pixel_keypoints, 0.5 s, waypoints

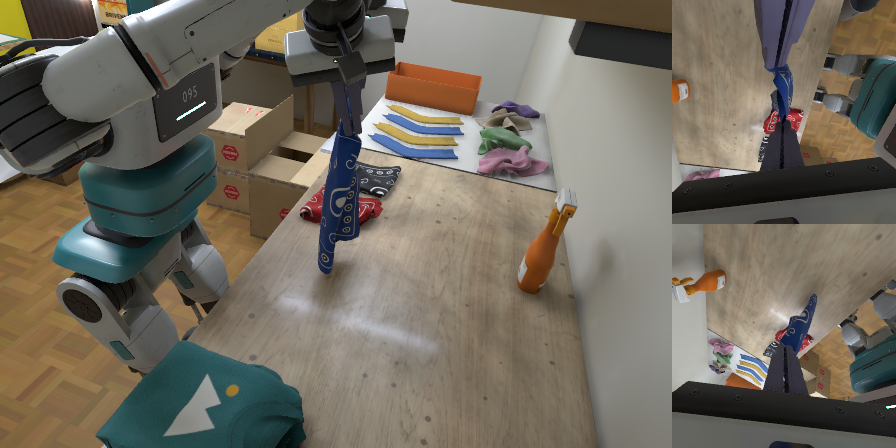R 25 -151 658, 14 42 90, -99 14 9, 3. L 27 -213 755, -9 70 71, -100 -7 -6, 2. Base. Camera 1466, 9 -81 -58

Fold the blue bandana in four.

R504279515520361513509365512 L523226512509327511519328510 B500500500
